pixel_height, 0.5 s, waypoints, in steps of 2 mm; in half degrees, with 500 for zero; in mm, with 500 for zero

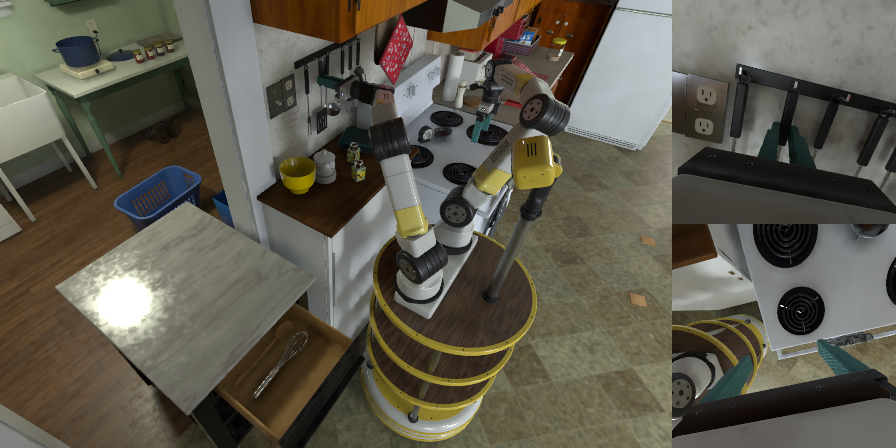R 589 804 1372, 0 100 0, 58 0 81, 110. L -54 583 1388, -81 0 58, 58 -1 81, 17. Camera 1992, 0 69 72, 100 1 0

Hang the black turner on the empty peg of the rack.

R479132594500500500500 L321080702500500500483
